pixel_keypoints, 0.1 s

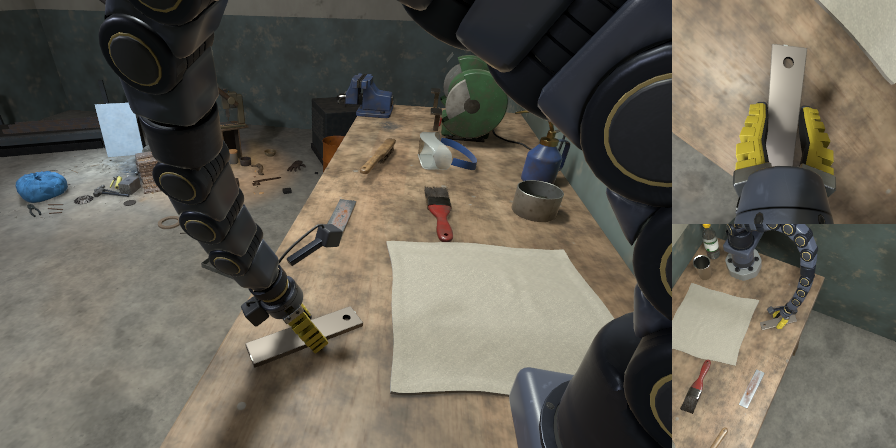R -39 139 528, 39 66 64, 46 46 -76, 34. Camera 1293, 1 -85 -52

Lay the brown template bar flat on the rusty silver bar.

R427578502468644482476663522
